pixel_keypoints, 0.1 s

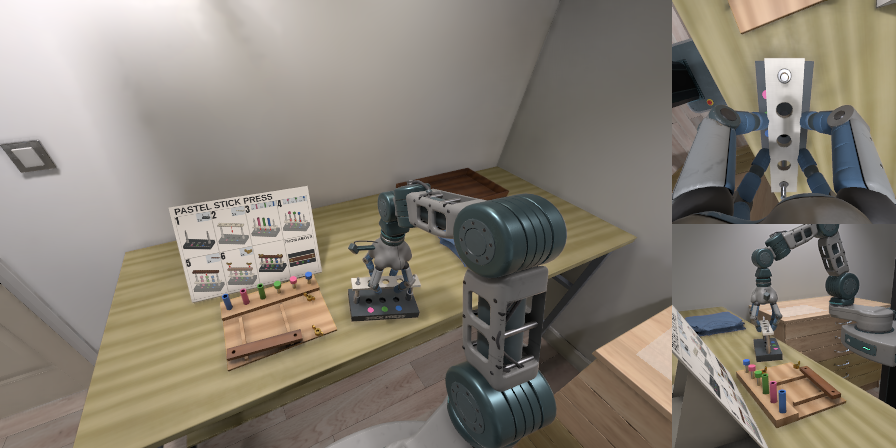R 142 163 788, 1 79 61, 65 -47 60, 56, tips 0 -37 156, 38 0 157, 0 38 157, -37 0 157. Base. Camera 725, 0 -79 -61

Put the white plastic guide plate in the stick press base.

R553540504542595510553576498t500513495i478500491m500477491r522500491 B500500500
